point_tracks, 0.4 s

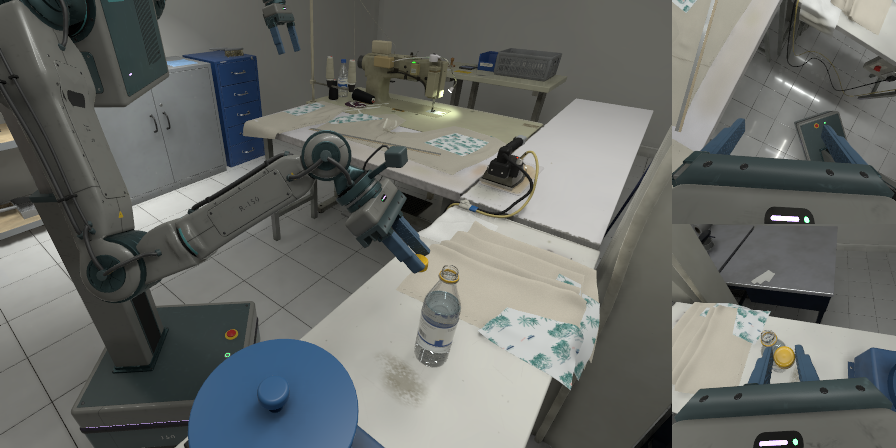R 127 51 566, 67 73 13, -39 50 -77, 31. L -148 -553 1148, 27 88 39, -30 47 -83, 110. Camera 594, 1 -84 -55
0: (365.6, 198.7, 0.550)
1: (420.3, 246.7, 0.585)
2: (413.1, 265.3, 0.546)
10: (275.2, 5.2, 1.101)
11: (279.2, 49.0, 1.094)
12: (296.1, 46.2, 1.202)

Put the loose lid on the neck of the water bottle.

0: (380.3, 197.8, 0.553)
1: (432.1, 250.9, 0.576)
2: (429.6, 258.2, 0.561)
10: (275.2, 5.2, 1.101)
11: (279.2, 49.1, 1.094)
12: (296.2, 46.2, 1.202)
